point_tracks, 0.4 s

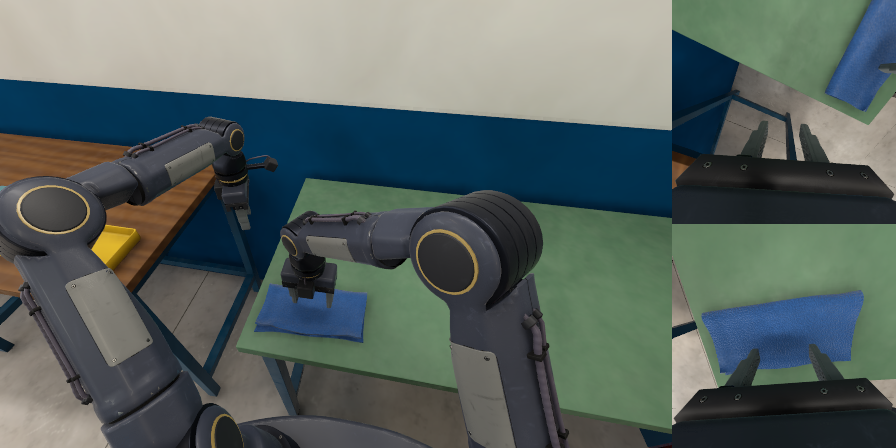R -56 177 689, 0 71 71, 99 11 -11, 70. L -228 -16 744, 0 71 71, 18 70 -69, 45. Base. Camera 1500, 0 -70 -71
0: (308.1, 267.7, 0.604)
1: (292.6, 295.7, 0.694)
2: (330.3, 301.1, 0.684)
10: (233.1, 178.0, 0.659)
11: (244.3, 225.5, 0.722)
12: (245.2, 208.1, 0.767)
base: (0.000, 0.000, 0.000)

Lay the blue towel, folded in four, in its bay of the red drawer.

0: (308.8, 279.8, 0.636)
1: (293.9, 305.5, 0.725)
2: (330.2, 309.4, 0.718)
10: (233.2, 178.0, 0.660)
11: (244.3, 225.5, 0.722)
12: (245.2, 208.1, 0.767)
